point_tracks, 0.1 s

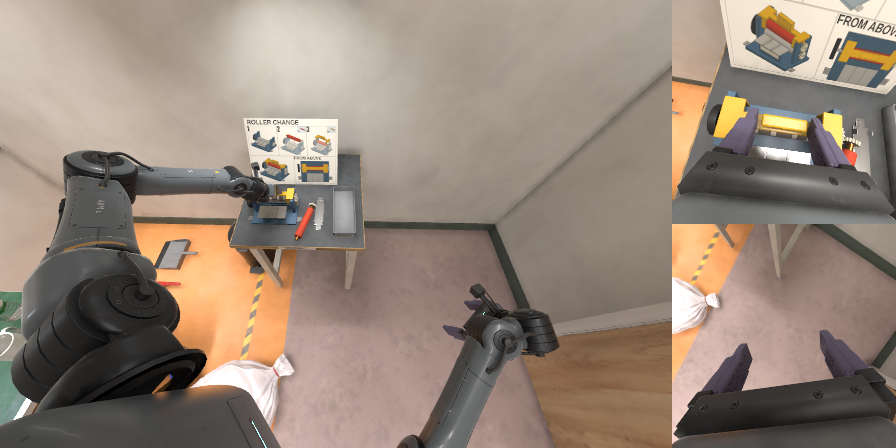R 361 273 652, -17 27 95, 76 -57 30, 94. L -277 -142 955, 1 -14 99, 100 3 -1, 68. Base. Head 48 58. Camera 854, 0 -54 -84
0: (493.7, 322.8, 0.538)
1: (447.0, 330.7, 0.635)
2: (470.4, 303.4, 0.669)
10: (260.4, 189.3, 0.836)
11: (280.3, 189.9, 0.955)
12: (259.7, 189.4, 0.956)
base: (0.000, 0.000, 0.000)
head: (0.833, 1.006)

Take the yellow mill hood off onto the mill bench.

0: (493.6, 322.8, 0.538)
1: (446.9, 330.7, 0.635)
2: (470.3, 303.4, 0.669)
10: (260.9, 189.3, 0.838)
11: (278.5, 189.8, 0.957)
12: (262.2, 189.5, 0.957)
head: (0.831, 1.006)
